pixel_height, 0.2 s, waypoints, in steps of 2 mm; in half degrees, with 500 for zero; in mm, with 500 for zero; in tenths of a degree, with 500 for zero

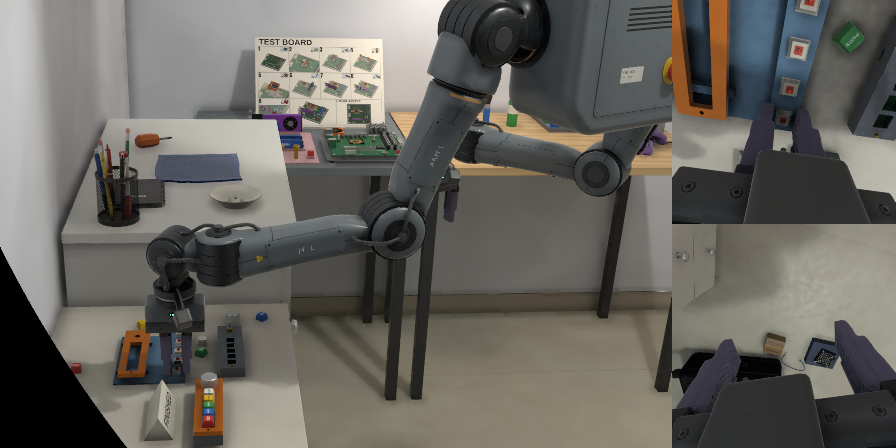R 243 766 1941, 0 100 0, 85 0 52, 94. L -237 813 1356, 0 100 0, 99 0 12, 21. Base. Camera 1641, 1 37 93, 100 -4 0

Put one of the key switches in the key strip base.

R430219438 L176367411500500500500 B500500500
